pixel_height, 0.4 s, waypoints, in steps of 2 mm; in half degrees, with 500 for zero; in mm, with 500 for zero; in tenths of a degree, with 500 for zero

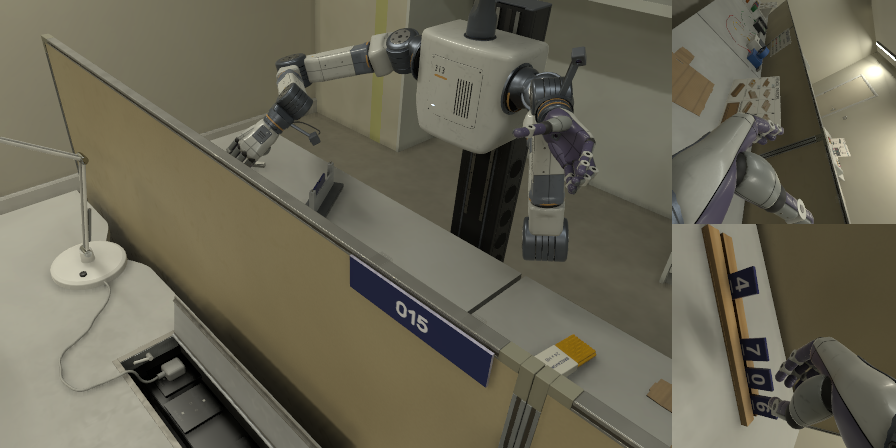R -232 748 1341, -49 82 29, -49 2 -87, 20, tips 15 29 124, 21 64 125, 4 64 125, -12 65 122, -28 67 109. L 345 428 829, -71 -2 -71, -68 -26 68, 96, tips 15 12 123, 21 -106 124, 4 -106 125, -13 -107 122, -28 -104 102. Base. Camera 1626, 1 57 82, 100 -1 0

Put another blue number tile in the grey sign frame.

R224171437499552500500t500500500r500501500l500501500 L549152599 B500500500
